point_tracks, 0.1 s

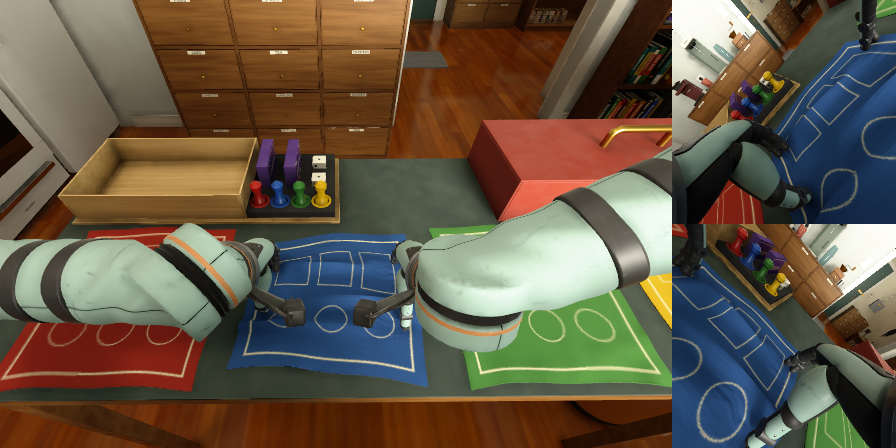R 93 92 433, 0 66 75, 4 -75 66, 81, tips 13 -10 103, 18 90 104, 4 90 105. L -97 88 437, 0 66 76, -4 75 -65, 52, tips 13 -7 105, 18 -71 106, 4 -72 105. Base. Head 0 28. Camera 401, 0 -66 -75
0: (418.0, 234.3, 0.342)
1: (404.7, 322.2, 0.400)
2: (397.2, 258.4, 0.466)
3: (0.013, -0.010, 0.103)
4: (0.018, 0.090, 0.104)
5: (0.004, 0.090, 0.105)
10: (249.4, 230.9, 0.347)
11: (262.4, 307.9, 0.414)
12: (271.7, 263.2, 0.461)
13: (0.013, -0.007, 0.105)
14: (0.018, -0.071, 0.106)
15: (0.004, -0.072, 0.105)
base: (0.000, 0.000, 0.000)
head: (0.002, 0.488)

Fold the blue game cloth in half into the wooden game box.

0: (417.2, 236.2, 0.345)
1: (404.1, 323.3, 0.402)
2: (396.8, 259.7, 0.468)
3: (0.013, -0.010, 0.104)
10: (249.6, 232.3, 0.349)
11: (262.5, 308.9, 0.416)
12: (271.8, 264.0, 0.463)
14: (0.018, -0.072, 0.105)
